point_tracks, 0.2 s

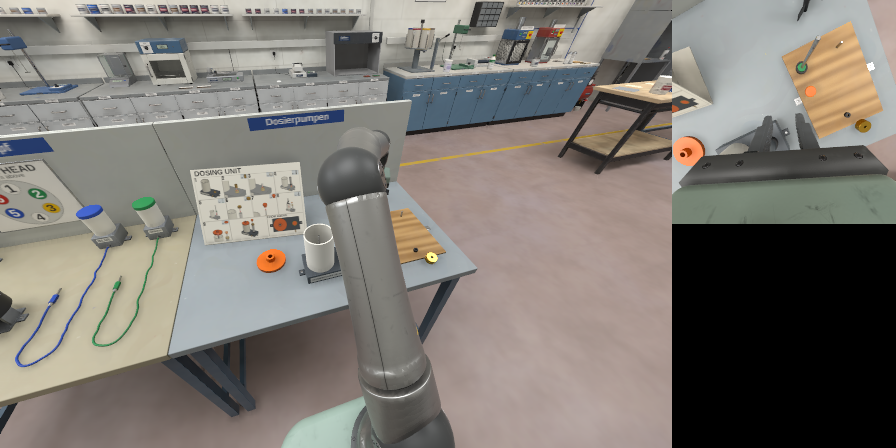R 117 -97 851, 3 55 84, 100 4 -6, 32. Base. Head -17 41. Camera 1570, 0 -75 -66
0: (371.4, 170.9, 0.751)
1: (360.6, 195.4, 0.853)
2: (375.5, 195.9, 0.850)
base: (0.000, 0.000, 0.000)
head: (-0.301, 0.720)

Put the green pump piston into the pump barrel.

0: (381.4, 166.9, 0.769)
1: (369.7, 186.5, 0.881)
2: (384.2, 187.2, 0.877)
